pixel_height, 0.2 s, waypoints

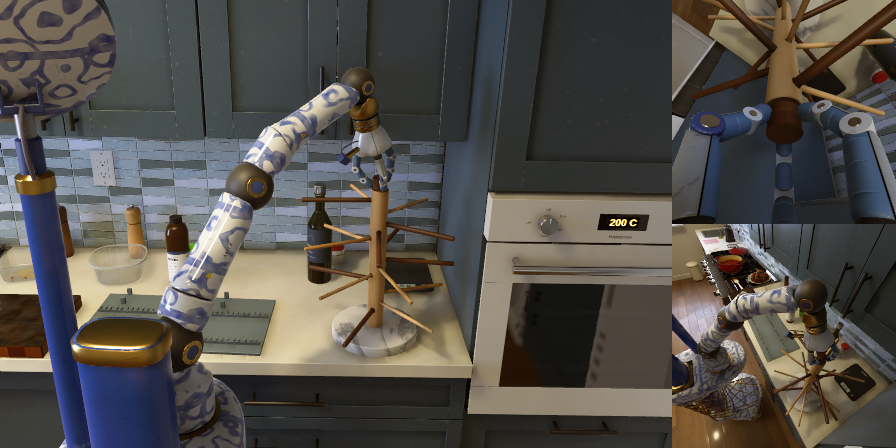R 112 486 1433, 25 94 23, -24 -17 96, 27, tips 0 -22 145, 20 11 146, -18 10 145. Base. Camera 906, 1 38 92, 100 -1 0

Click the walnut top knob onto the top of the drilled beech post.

R380177430500500500485t501513494i484487491m515493493 B500500500
